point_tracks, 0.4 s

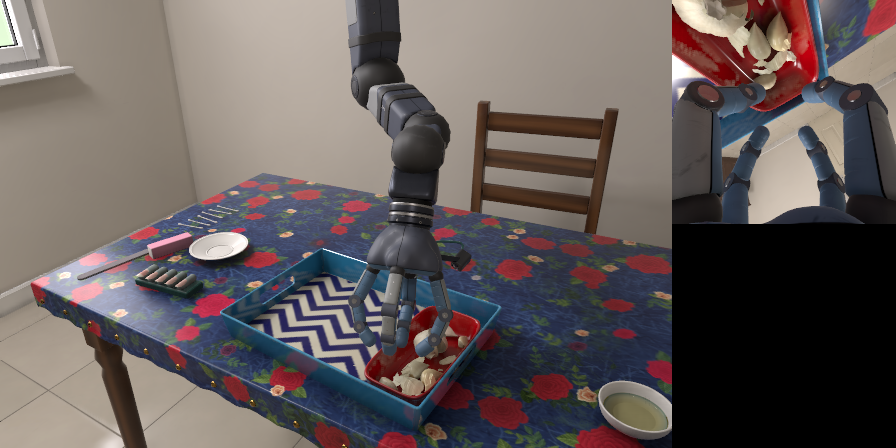R 78 152 676, -13 99 -6, -32 -10 -94, 53, tips 0 -35 146, 34 0 147, 0 34 147, -34 0 146. Base. Camera 1263, -5 -90 -42
0: (405.8, 248.0, 0.683)
1: (400.4, 336.3, 0.710)
2: (388.9, 342.5, 0.641)
3: (0.000, -0.035, 0.146)
4: (0.034, 0.000, 0.147)
5: (0.000, 0.034, 0.147)
6: (-0.034, 0.000, 0.146)
base: (0.000, 0.000, 0.000)

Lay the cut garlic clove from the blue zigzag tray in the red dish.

0: (386.0, 197.5, 0.724)
1: (398.4, 287.9, 0.741)
2: (382.1, 276.7, 0.643)
3: (0.000, -0.052, 0.147)
4: (0.052, 0.000, 0.147)
5: (0.000, 0.052, 0.147)
6: (-0.053, 0.000, 0.147)
